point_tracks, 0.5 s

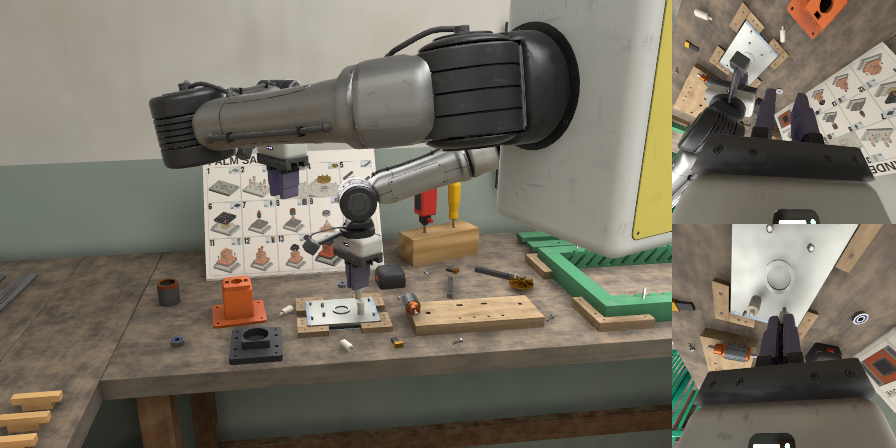R 44 116 1196, 2 95 32, -59 -25 77, 4. L -100 -66 1145, 3 95 32, -67 -22 71, 22. Base. Camera 564, -2 -95 -32
0: (356.2, 224.1, 1.158)
1: (360.6, 282.1, 1.187)
2: (353.2, 278.2, 1.206)
10: (279.6, 127.0, 1.107)
11: (276.7, 187.0, 1.160)
12: (289.7, 190.9, 1.130)
base: (0.000, 0.000, 0.000)

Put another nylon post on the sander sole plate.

0: (356.2, 226.0, 1.159)
1: (359.8, 283.7, 1.190)
2: (353.8, 280.4, 1.205)
10: (279.9, 126.9, 1.107)
11: (277.0, 186.9, 1.160)
12: (290.0, 190.8, 1.130)
